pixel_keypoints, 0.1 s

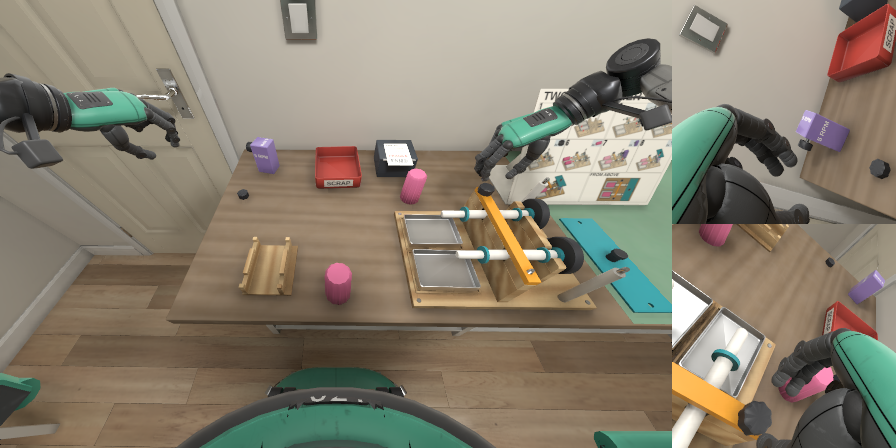R 359 -112 496, 0 62 79, -100 -2 2, 41, tips 15 19 124, 24 75 126, 6 75 126, -10 40 66, -22 39 59. L -349 -154 445, -7 25 97, -69 69 -23, 32, tips 15 -23 124, 23 -70 125, 6 -70 125, -10 -40 66, -22 -39 59. Base. Head 0 46. Camera 494, 0 -62 -78

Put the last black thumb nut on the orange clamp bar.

R701341487674422492648419495t500500500i500499499m500500500l500500500 L273300506313391498342361507t500507500i500493500m500493500r500500500l500500500 B500500500
